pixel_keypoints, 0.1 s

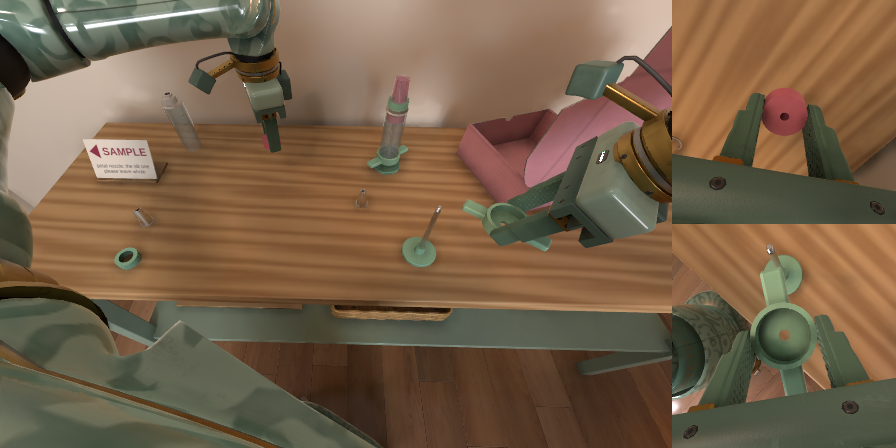R 212 -6 336, -33 33 89, 61 -64 46, 49. L -120 -161 527, -1 58 82, -36 -77 54, 32. Base. Head 29 54. Camera 436, 0 -58 -81

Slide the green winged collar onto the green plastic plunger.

R761397522639508510651458503 L422274500433361495438381505 E499500
